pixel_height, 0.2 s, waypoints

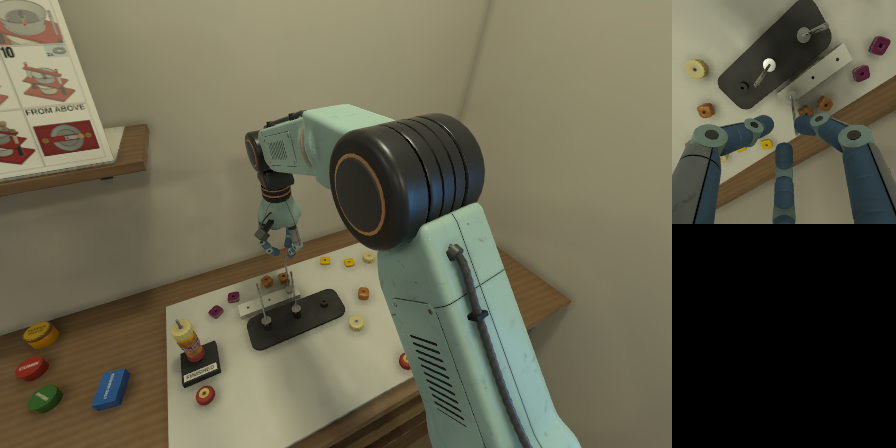R -122 468 507, 0 100 0, -74 0 67, 24, tips 0 -20 147, 17 10 146, -17 10 146. Base. Camera 695, 0 61 79, 100 0 0

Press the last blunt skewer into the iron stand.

R282244227500518500501t500500500i500500500m499500500 B500500500
